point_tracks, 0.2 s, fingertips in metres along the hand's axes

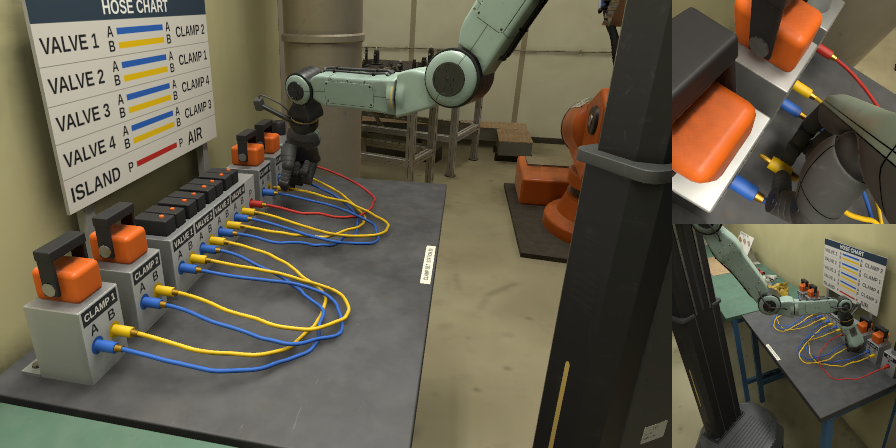R -117 -75 1259, -24 97 3, 16 1 99, 1, tips 24 41 129, 24 68 131, 8 55 74, -14 52 66. Base. Camera 462, 0 -92 -39
0: (297.8, 142.1, 1.255)
1: (284.7, 191.2, 1.249)
2: (287.0, 191.8, 1.270)
3 thumb: (0.024, 0.041, 0.129)
4 index: (0.024, 0.068, 0.131)
5 middle: (0.008, 0.055, 0.074)
6 ring: (-0.014, 0.052, 0.066)
base: (0.000, 0.000, 0.000)

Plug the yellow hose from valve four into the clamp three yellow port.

0: (297.9, 142.0, 1.255)
1: (284.9, 191.1, 1.249)
2: (287.0, 191.7, 1.269)
3 thumb: (0.027, 0.052, 0.124)
4 index: (0.026, 0.058, 0.126)
5 middle: (0.008, 0.054, 0.075)
6 ring: (-0.014, 0.052, 0.067)
